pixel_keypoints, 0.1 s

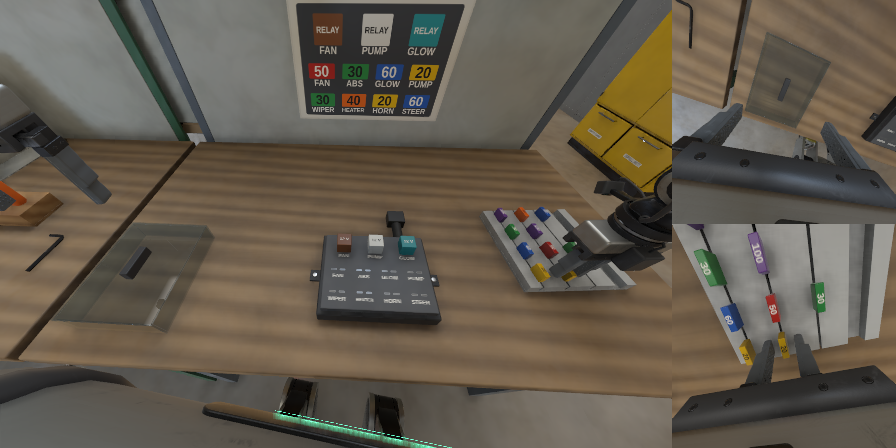R 441 87 424, 0 65 76, 100 -2 2, 29. L -370 -36 288, 0 65 76, 99 -8 7, 110. Base. Head 9 50. Camera 420, 0 -65 -76

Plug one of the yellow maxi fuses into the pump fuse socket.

R792510506716568505741567505 L110306501 B500500500 E500500
